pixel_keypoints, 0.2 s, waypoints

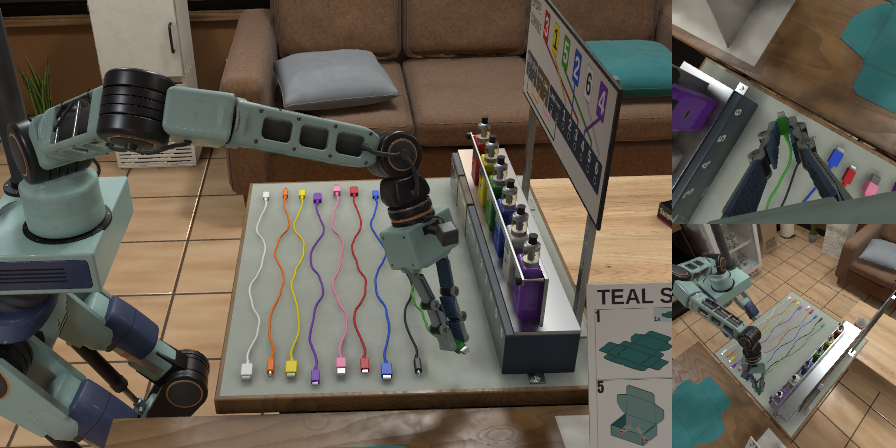R 170 161 1208, 33 92 21, -71 39 -59, 16. Base. Camera 1623, -3 -85 -52

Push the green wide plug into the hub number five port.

R583548489615649492608660498 B500500500
